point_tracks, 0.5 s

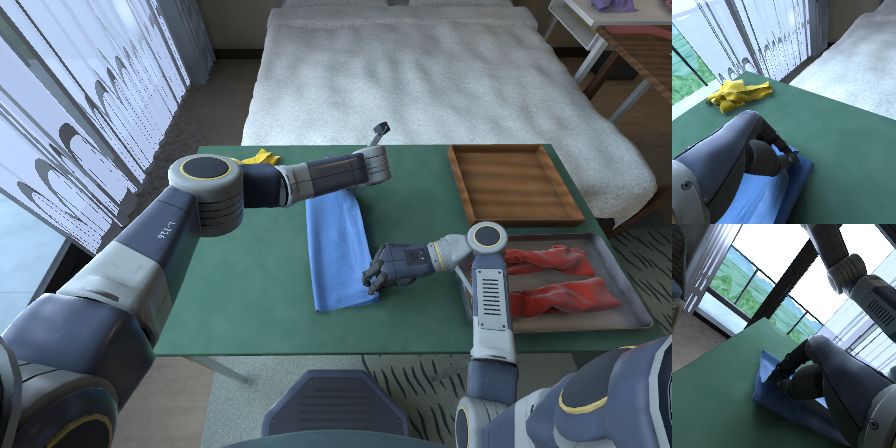R 77 132 636, -52 52 68, -85 -22 -47, 0, tips 14 38 125, 25 48 125, 6 52 127, -10 43 56, -22 42 51. L 14 -119 808, 18 25 95, 87 41 -27, 0, tips 17 -38 125, 17 -51 126, 6 -45 62, -10 -43 56, -22 -42 51. Base. Head 0 57. Camera 1452, 0 -56 -83
0: (410.6, 261.0, 0.553)
1: (375.3, 285.9, 0.640)
2: (367.8, 284.7, 0.631)
3: (0.014, 0.038, 0.125)
4: (0.025, 0.048, 0.125)
5: (0.006, 0.052, 0.127)
6: (-0.010, 0.043, 0.056)
7: (-0.022, 0.042, 0.051)
10: (331.7, 158.2, 0.694)
11: (343.4, 180.1, 0.805)
12: (336.9, 177.3, 0.810)
13: (0.017, -0.038, 0.125)
14: (0.017, -0.051, 0.126)
15: (0.006, -0.045, 0.062)
16: (-0.010, -0.043, 0.056)
17: (-0.022, -0.042, 0.051)
base: (0.000, 0.000, 0.000)
head: (-0.001, 0.999)

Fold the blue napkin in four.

0: (413.5, 262.7, 0.562)
1: (378.2, 287.1, 0.649)
2: (370.6, 285.9, 0.639)
3: (0.019, 0.068, 0.112)
4: (0.019, 0.035, 0.119)
5: (0.005, 0.037, 0.118)
6: (-0.011, 0.042, 0.056)
7: (-0.021, 0.041, 0.051)
10: (334.6, 160.0, 0.701)
11: (345.8, 181.7, 0.812)
12: (339.3, 179.0, 0.817)
13: (0.018, -0.064, 0.114)
14: (0.021, -0.027, 0.114)
15: (0.006, -0.045, 0.063)
